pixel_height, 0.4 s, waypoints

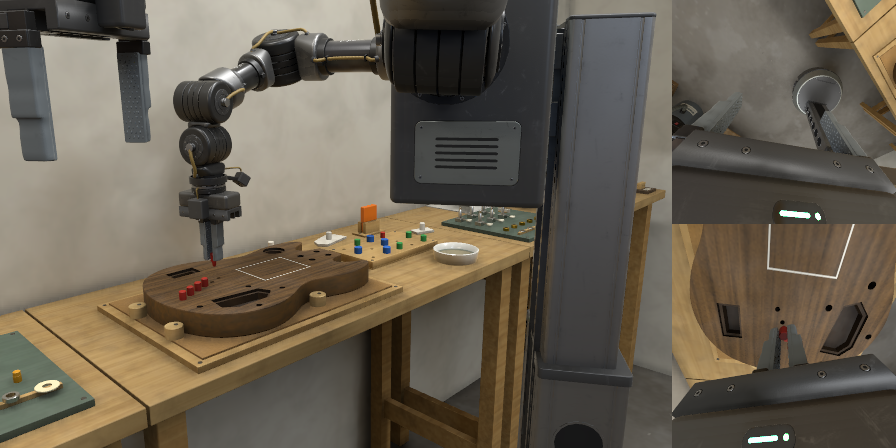R -240 324 1085, 0 100 0, 90 0 -43, 11. L -188 40 458, 0 100 0, 23 0 97, 110. Base. Camera 443, 0 24 97, 100 1 0

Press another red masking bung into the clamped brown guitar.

R210255113500500501489 L094133403500500500500 B500500500
